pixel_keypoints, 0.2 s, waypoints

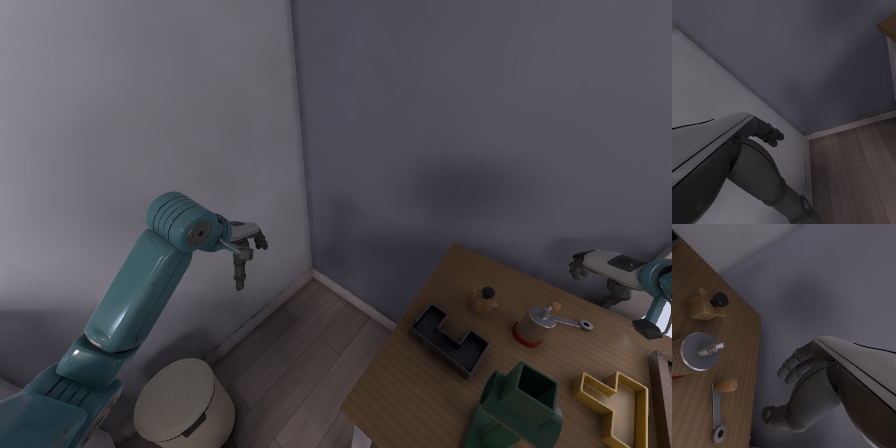R 538 129 543, 40 56 72, -28 -68 68, 44, tips 15 17 124, 21 76 125, 4 77 125. L -184 86 569, 0 78 62, -17 62 -77, 96, tips 15 12 123, 21 -106 124, 4 -106 125. Base. Head 10 39. Camera 604, 0 -78 -62

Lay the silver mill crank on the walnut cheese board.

R786558540774625524745582533t500500500i500500500m500500500 L403492500 B500500500
